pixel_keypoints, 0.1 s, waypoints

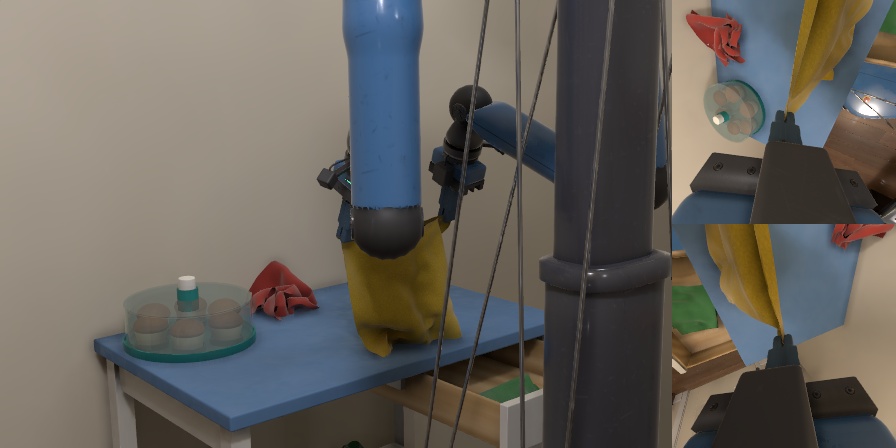R 207 -20 1833, -11 81 57, -61 -51 61, 2. L 19 15 1694, -20 83 52, 57 53 -63, 2. Base. Camera 1401, -3 -98 -20

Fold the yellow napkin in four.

R605419511599505510590494511 L509443509498536509488523511 B500500500
